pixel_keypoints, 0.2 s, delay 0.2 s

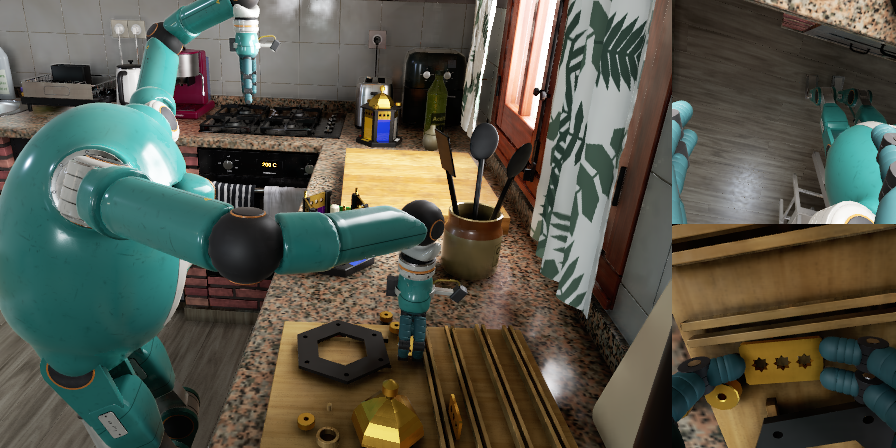R 127 211 950, -2 91 42, -12 41 -90, 49, tips 0 -35 133, 12 31 131, -12 32 131. L -223 -336 1404, -2 92 38, 13 38 -91, 126, tips 0 75 145, 12 -74 147, -12 -74 147. Base. Camera 580, 3 -92 -40

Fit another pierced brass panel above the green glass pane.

R577593501572668494572697508t500503500i500498499m500497499 L415235511419309500417306503 B500500500
